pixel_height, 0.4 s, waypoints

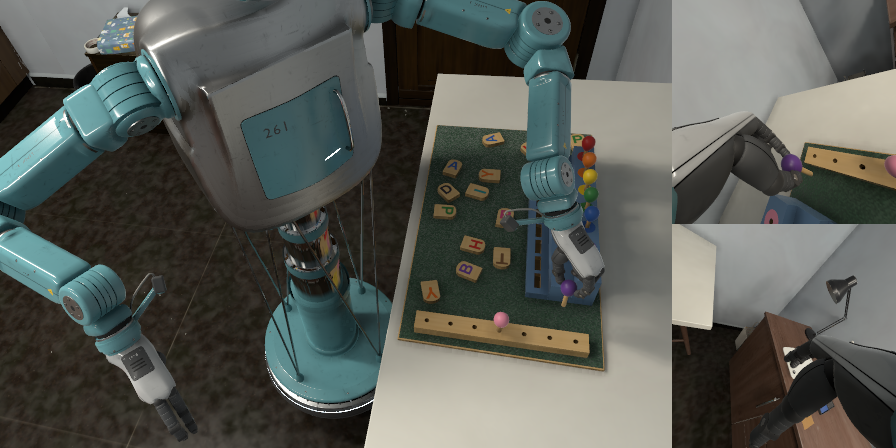R -364 850 356, 0 100 0, 53 0 -85, 96, tips 15 -12 123, 21 106 124, 4 106 125. L 318 931 568, 0 100 -1, -60 1 80, 13, tips 15 -26 124, 15 -64 125, 7 -43 65. Camera 1086, -9 77 63, 99 12 0

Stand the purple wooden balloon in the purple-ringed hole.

R174398237 L592235182500500500487t501487497i502512496m500499498
